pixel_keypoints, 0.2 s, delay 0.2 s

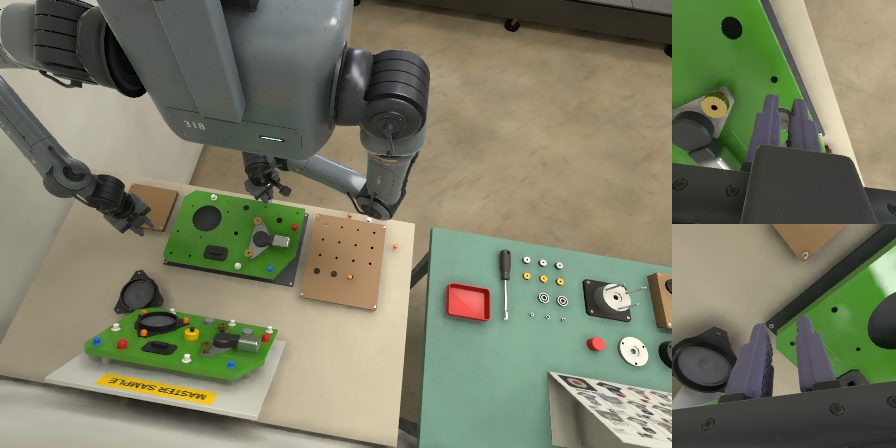R -555 9 1052, -5 40 91, 64 -69 34, 24. L -219 -86 1151, -5 39 92, 69 -65 31, 12. Base. Camera 1135, 5 -40 -92

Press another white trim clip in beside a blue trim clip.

R288476500302511500314496500 L421433516428460513423465516 B500500500
